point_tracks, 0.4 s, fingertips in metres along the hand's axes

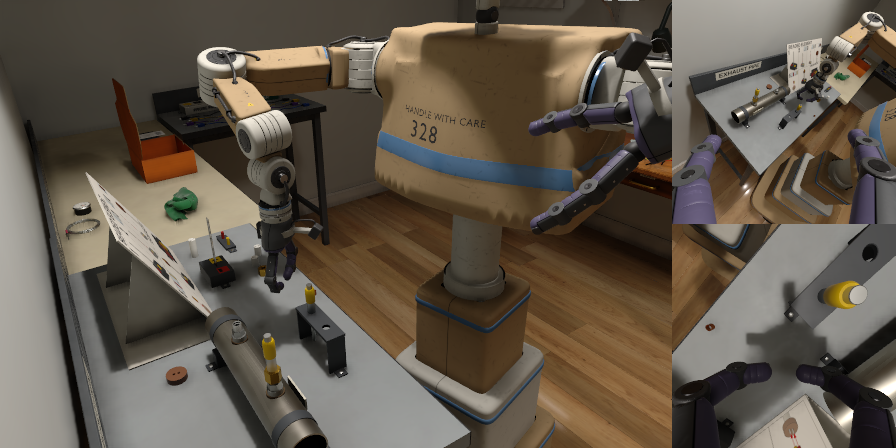R -102 120 1034, 5 90 43, -28 43 -86, 22, tips 0 -19 130, 0 19 130. L 217 -56 549, -68 35 64, 22 -74 64, 126, tips 0 75 146, 0 -74 147. Base. Camera 660, -6 -90 -44
0: (276.8, 229.4, 0.982)
1: (286.9, 278.4, 1.052)
2: (279.1, 289.5, 1.017)
3 thumb: (0.000, -0.019, 0.130)
4 index: (0.000, 0.019, 0.130)
10: (666.6, 114.0, 0.472)
11: (540.2, 126.3, 0.596)
12: (544.1, 220.6, 0.503)
13 thumb: (0.000, 0.075, 0.146)
14 index: (0.000, -0.074, 0.147)
base: (0.000, 0.000, 0.000)

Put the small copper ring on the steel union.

0: (300.5, 227.2, 1.075)
1: (308.6, 272.0, 1.146)
2: (302.7, 282.2, 1.110)
3 thumb: (0.000, -0.020, 0.130)
4 index: (0.000, 0.018, 0.130)
10: (666.2, 113.7, 0.473)
11: (539.9, 126.4, 0.596)
12: (544.0, 220.4, 0.503)
